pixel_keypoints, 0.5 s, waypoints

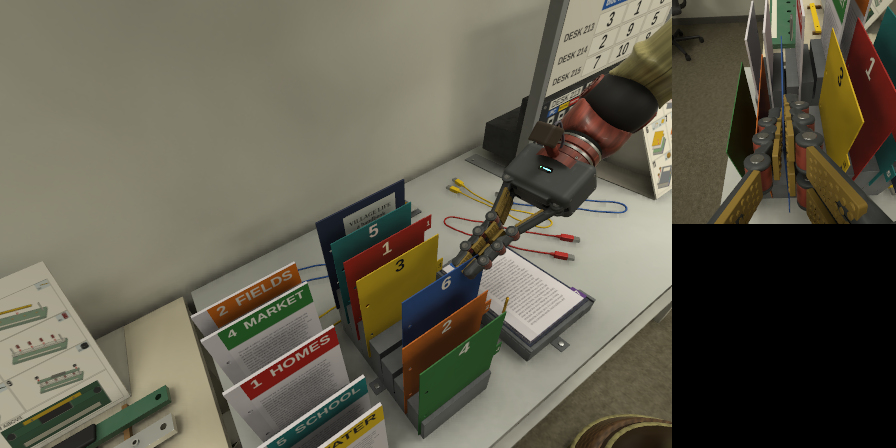R 183 54 466, -65 76 8, -51 -51 69, 0. Base. Camera 630, -15 -74 -65

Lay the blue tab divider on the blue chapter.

R726354530677460520666454516 B500499500
